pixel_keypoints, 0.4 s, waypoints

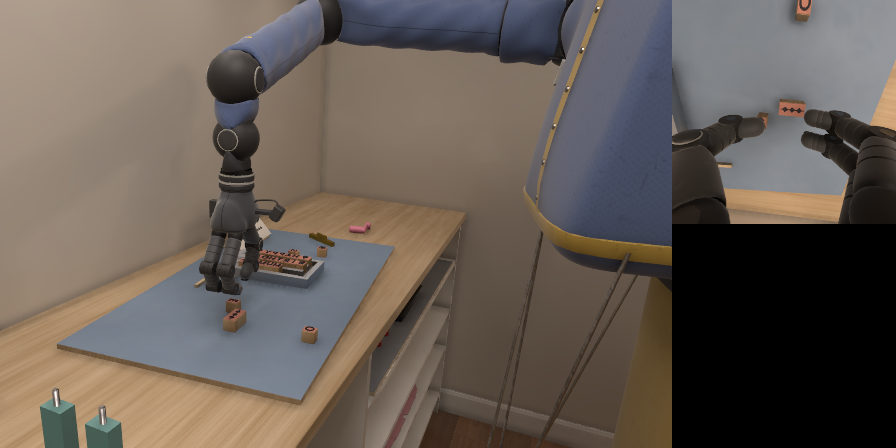R -178 109 918, -5 96 28, -26 26 -93, 45, tips 0 -35 159, 15 33 160, -15 33 160. Base. Camera 455, 5 -96 -28

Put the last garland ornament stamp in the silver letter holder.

R398512491405598488389617494t500499500i500500500m500500500 B500500500
